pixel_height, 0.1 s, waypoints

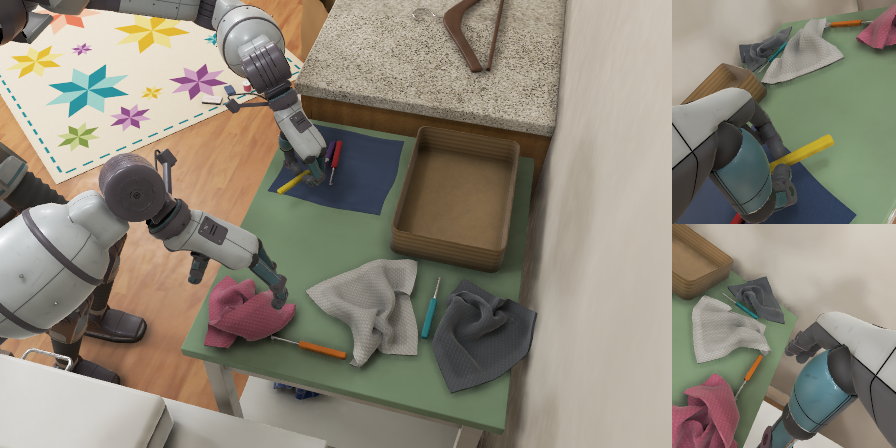R -166 871 619, 0 100 0, 97 0 -23, 119, tips 21 -14 152, 30 130 154, 6 130 155. L -75 1025 1012, 0 100 0, -74 0 67, 1, tips 24 -42 133, 27 -71 135, 9 -55 81. Camera 1079, 0 76 65, 100 1 0

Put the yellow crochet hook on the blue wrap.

R236284207500500500500 L307168053500483500499t501497499i501503499m500500500
